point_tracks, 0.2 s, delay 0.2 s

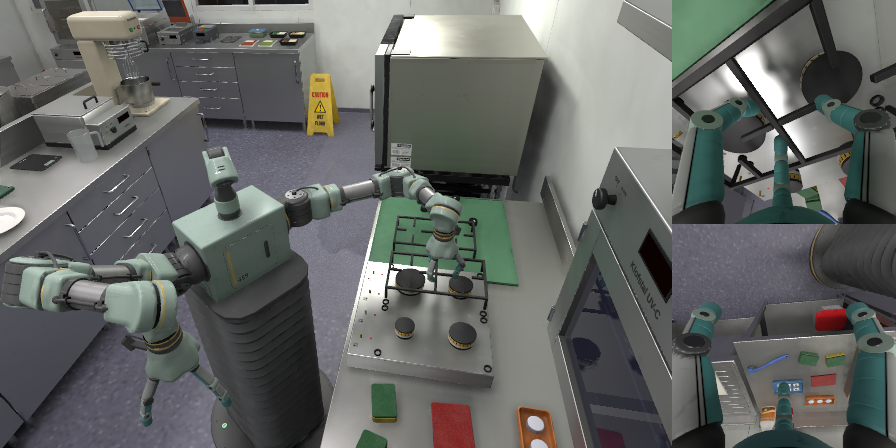R -284 319 812, 5 80 60, 73 -44 53, 142, tips 0 -82 147, 71 41 147, -71 41 147. L 326 155 1335, 7 80 60, 98 7 -20, 61, tips 0 47 147, 32 -19 146, -25 -19 146. Base. Camera 1080, -5 -80 -60
0: (169.5, 350.4, 0.740)
1: (146.4, 418.0, 0.770)
2: (223.7, 363.3, 0.855)
3: (0.000, -0.082, 0.147)
4: (0.071, 0.041, 0.147)
5: (-0.071, 0.041, 0.147)
10: (441.7, 242.9, 1.263)
11: (451.7, 273.4, 1.327)
12: (425.4, 271.1, 1.343)
13: (0.000, 0.047, 0.147)
14: (0.032, -0.019, 0.146)
15: (-0.025, -0.019, 0.146)
base: (0.000, 0.000, 0.000)

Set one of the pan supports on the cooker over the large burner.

0: (169.4, 350.4, 0.741)
1: (146.3, 418.0, 0.770)
2: (223.7, 363.3, 0.855)
10: (441.9, 248.5, 1.272)
11: (448.8, 277.9, 1.339)
12: (427.7, 275.9, 1.351)
13: (-0.001, 0.019, 0.140)
14: (0.032, -0.005, 0.143)
15: (-0.019, 0.003, 0.139)
